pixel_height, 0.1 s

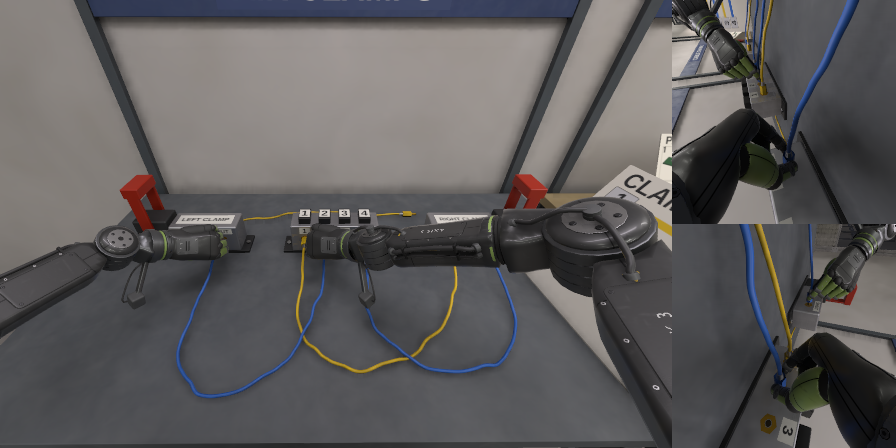R -27 480 541, 0 58 81, -100 1 0, 3, tips 17 35 124, 16 60 125, 7 45 62, -10 43 55, -22 42 51. L -287 479 536, 1 59 81, -100 0 2, 3, tips 17 -33 124, 16 -59 126, 7 -45 63, -10 -43 56, -22 -42 50. Base. Head 0 37. Camera 532, 0 61 79, 100 0 0

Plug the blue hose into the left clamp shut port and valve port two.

R325243052500500500497t501523491i503479492m500500501r500500500l501499501 L218244053501500500497t499480493i503519492m500501500r500501500l500500500 B500500500
